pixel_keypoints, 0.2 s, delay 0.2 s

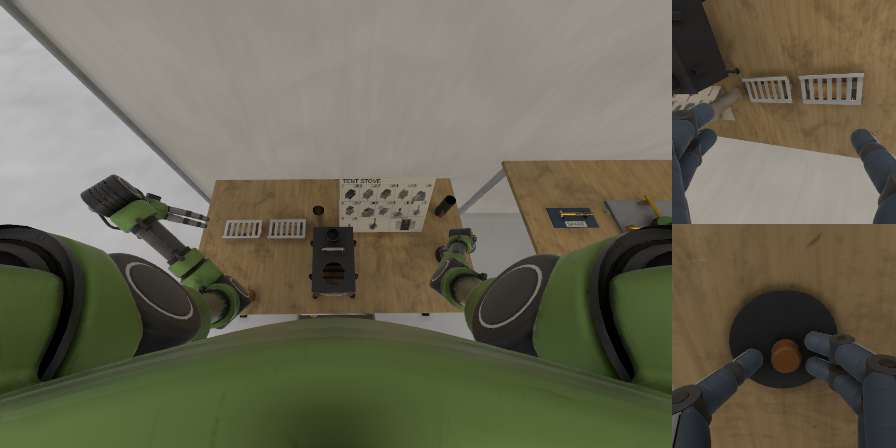R 539 145 1069, -6 41 91, -100 -2 -5, 34, tips 0 -26 146, 12 25 146, -12 25 146. L -477 -13 731, 39 25 89, -90 -9 42, 113, tips 0 66 146, 12 -64 147, -12 -64 147. Base. Head 0 66. Camera 1070, 0 -41 -91

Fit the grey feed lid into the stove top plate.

R625532500615544500606544501t500508500i500493500m500492500 L313476500341490503368495497t500500499i500500500m500500500 B500500500
